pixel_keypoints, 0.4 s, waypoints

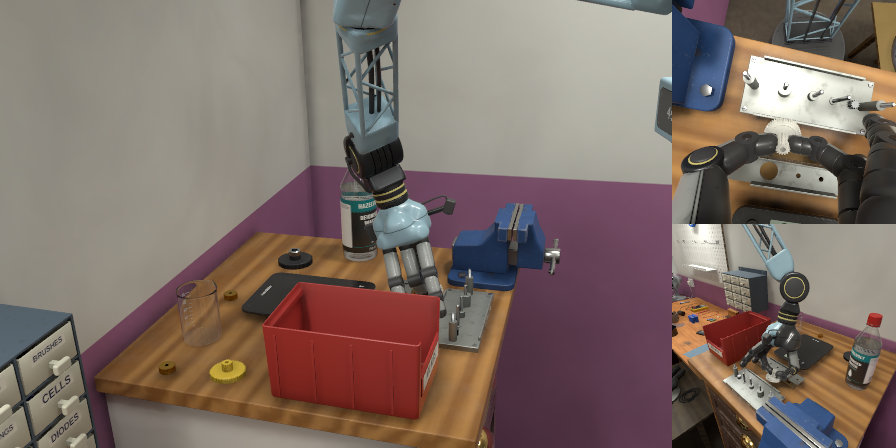R 167 120 1329, 37 90 24, -18 32 -93, 8, tips 0 -18 157, 30 107 170, 0 13 160, -30 108 169. Camera 643, -5 -93 -36

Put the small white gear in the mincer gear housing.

R572453468592542470592549475t500506498i500490505m500491496r500490505
